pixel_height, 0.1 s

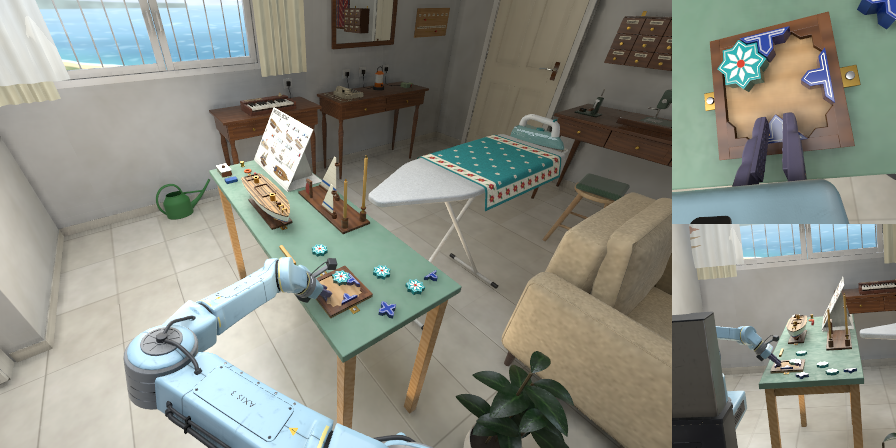R -27 693 641, 57 73 38, 56 -1 -83, 16. Base. Camera 723, 0 58 82, 100 0 0

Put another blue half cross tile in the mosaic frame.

R326292029500500500515 B500500500
